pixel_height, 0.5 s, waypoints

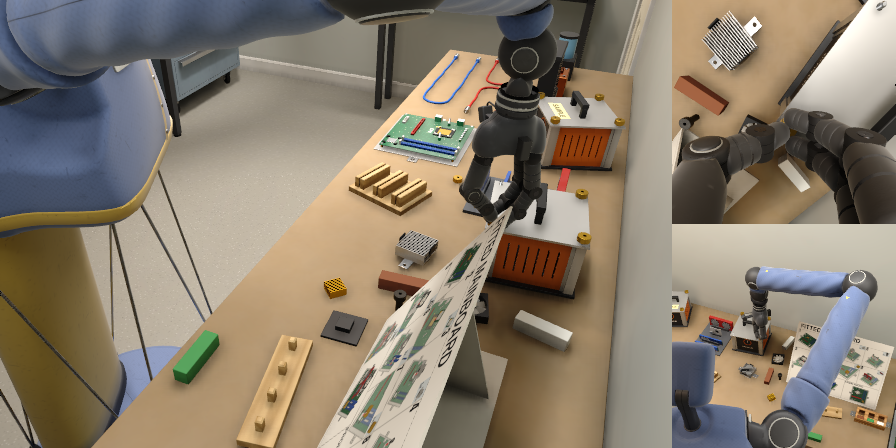R 261 521 782, -1 100 0, 97 1 24, 0, tips 0 -6 173, 15 9 176, -15 12 177. Base. Camera 662, 0 57 82, 100 -1 0

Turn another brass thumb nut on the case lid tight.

R494212140500428499523t500481504i500513502m500509501 B501500500
